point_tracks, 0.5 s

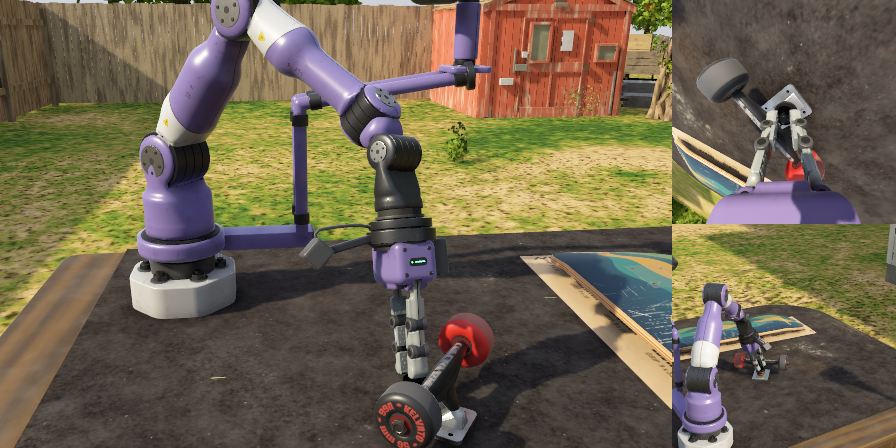R 75 136 604, 8 100 -4, -34 7 94, 14. Camera 371, 0 -95 -30
0: (400.6, 239.5, 0.609)
1: (418.3, 362.0, 0.588)
2: (402.7, 357.1, 0.620)

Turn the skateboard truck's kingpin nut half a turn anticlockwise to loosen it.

0: (392.1, 241.2, 0.605)
1: (410.9, 362.9, 0.591)
2: (400.4, 360.3, 0.609)
